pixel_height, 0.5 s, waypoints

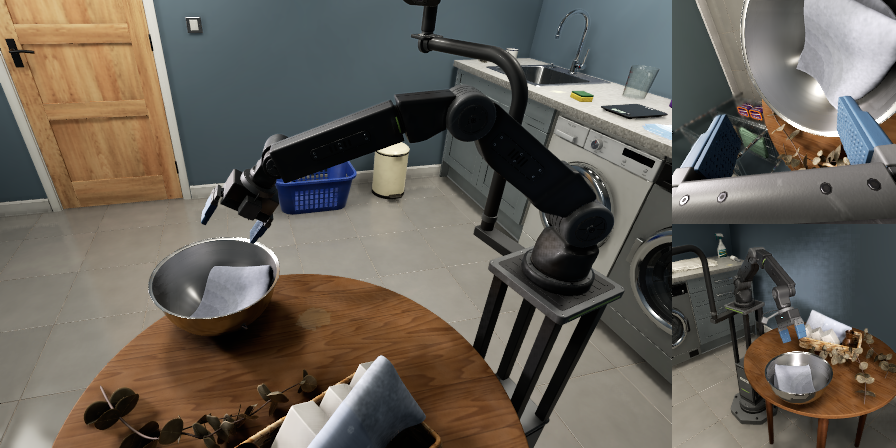R -199 433 678, -56 83 -2, 81 55 20, 93. Camera 688, 1 53 85, 100 -2 0

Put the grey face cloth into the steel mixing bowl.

done
